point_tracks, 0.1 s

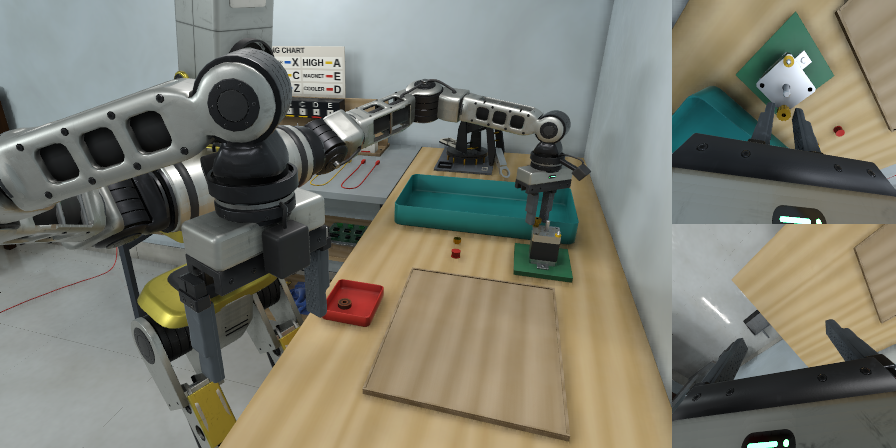R -61 96 441, 3 91 42, 68 -32 65, 110. L 458 -14 1111, 2 91 42, -95 15 -27, 26. Base. Camera 1369, -3 -91 -42
0: (255.3, 207.4, 0.391)
1: (206.1, 366.7, 0.399)
2: (318.6, 299.4, 0.484)
10: (544.7, 166.3, 1.060)
11: (527.7, 218.2, 1.104)
12: (544.6, 215.3, 1.117)
base: (0.000, 0.000, 0.000)

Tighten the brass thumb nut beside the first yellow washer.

0: (255.4, 207.3, 0.391)
1: (206.2, 366.6, 0.399)
2: (318.7, 299.3, 0.484)
10: (544.9, 166.3, 1.060)
11: (528.1, 218.3, 1.103)
12: (544.6, 215.2, 1.117)
